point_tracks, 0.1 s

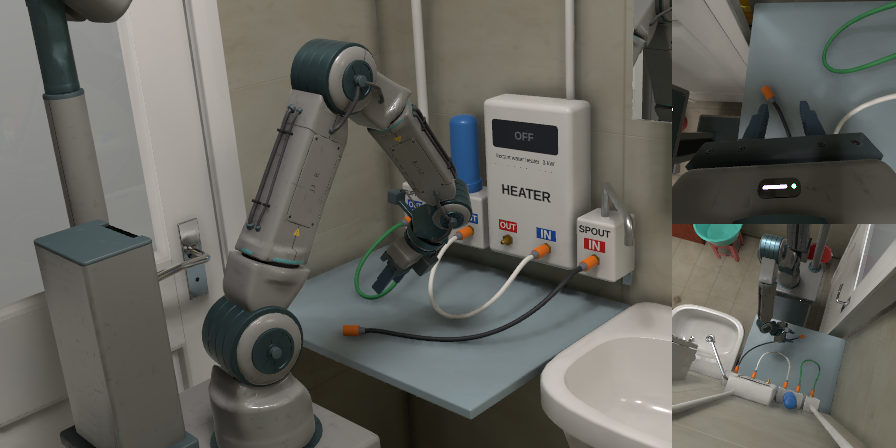R 96 105 1596, -41 62 67, 65 -31 69, 44. Camera 1558, -10 -94 -33
0: (418.6, 240.2, 1.516)
1: (376.6, 286.2, 1.573)
2: (397.9, 273.6, 1.618)

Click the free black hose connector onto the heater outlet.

0: (406.0, 247.0, 1.534)
1: (362.4, 294.7, 1.579)
2: (379.0, 281.1, 1.630)
